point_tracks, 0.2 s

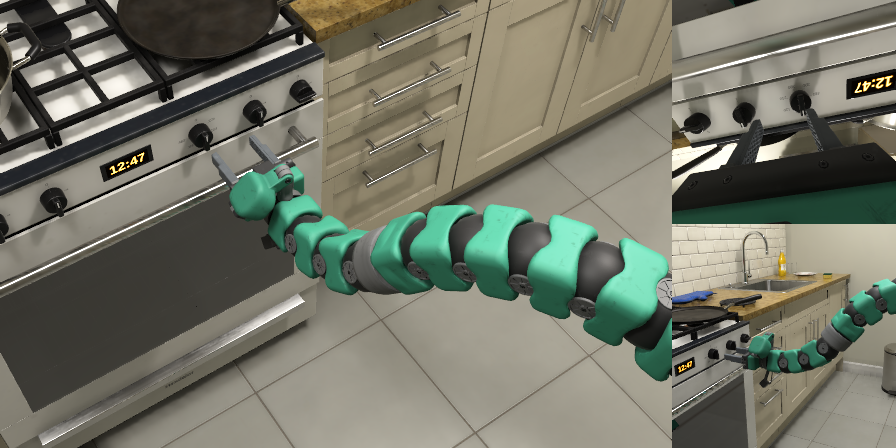R -163 -117 1418, -57 -65 50, -82 44 -37, 61. Camera 1870, 3 -63 -78
0: (274.9, 198.2, 1.358)
1: (256.8, 141.8, 1.432)
2: (214.5, 161.7, 1.403)

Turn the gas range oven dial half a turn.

0: (253.7, 196.8, 1.359)
1: (236.0, 137.8, 1.428)
2: (194.8, 163.2, 1.410)
